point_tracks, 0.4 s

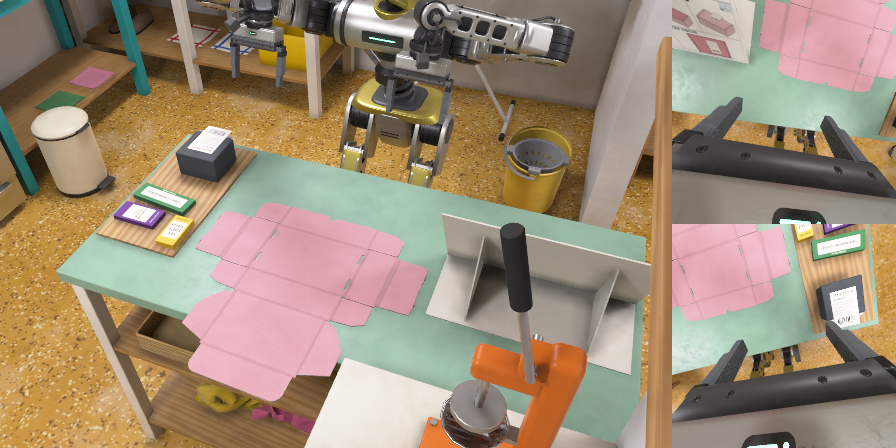R -189 -354 1457, -9 86 49, -91 -27 32, 110. L 175 -246 1331, -9 86 50, -91 -27 31, 110. Base. Camera 1062, -2 -72 -69
0: (257.6, 24.6, 1.398)
1: (280.2, 81.2, 1.437)
2: (233.3, 70.7, 1.478)
10: (423.3, 56.3, 1.272)
11: (386.9, 104.7, 1.352)
12: (443.2, 117.3, 1.311)
base: (0.000, 0.000, 0.000)

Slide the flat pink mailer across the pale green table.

0: (256.9, 24.4, 1.400)
1: (279.6, 80.9, 1.438)
2: (232.8, 70.4, 1.479)
10: (422.0, 56.3, 1.272)
11: (385.7, 104.7, 1.352)
12: (442.0, 117.2, 1.312)
base: (0.000, 0.000, 0.037)
